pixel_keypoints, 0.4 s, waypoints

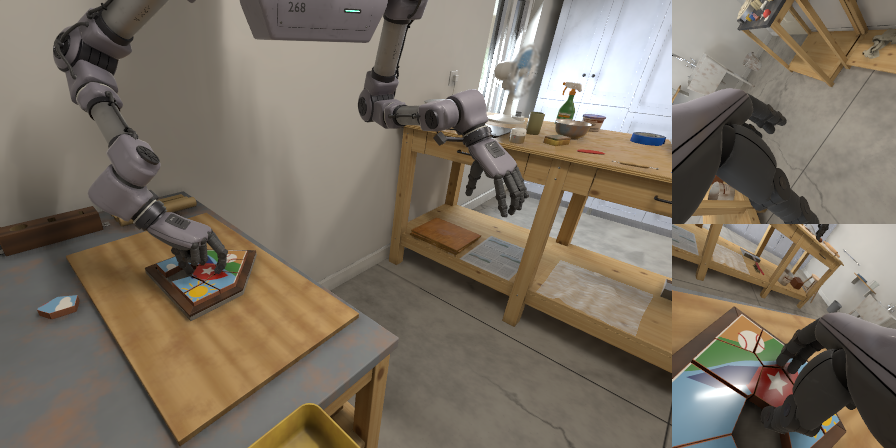R -283 92 759, 11 88 45, 99 -11 -3, 49, tips 15 15 124, 23 79 125, 5 79 125, -12 43 56, -28 40 52. L 358 -55 836, 14 83 54, -44 -43 79, 96, tips 15 12 123, 26 -105 124, 5 -106 125, -16 -106 122, -40 -102 103. Base. Camera 485, 3 -89 -46

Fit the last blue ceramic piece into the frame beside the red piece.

R348465478348546479383540479t500499500i500501500m500500500r500498510l500498507 B500500500
